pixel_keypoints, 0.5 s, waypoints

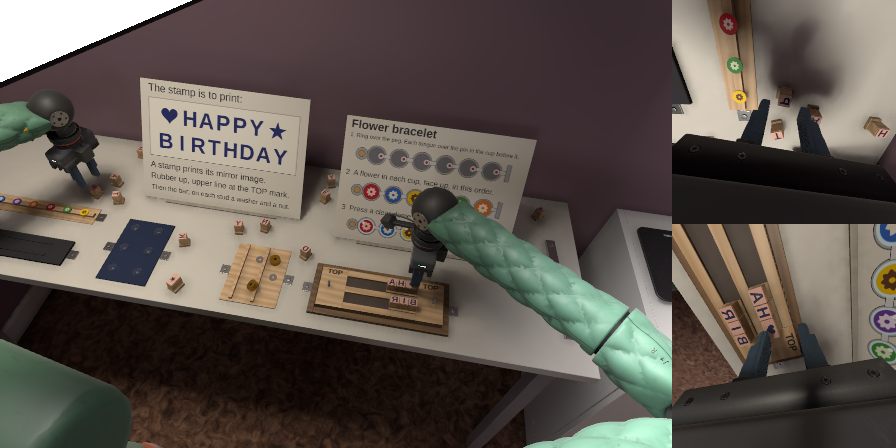R 178 107 1020, -3 63 77, 23 -75 62, 36. L -627 -117 1175, -3 63 78, 36 -72 60, 36. Camera 1724, 3 -63 -78

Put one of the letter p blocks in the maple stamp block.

R686515518664576520673551514 L234375499
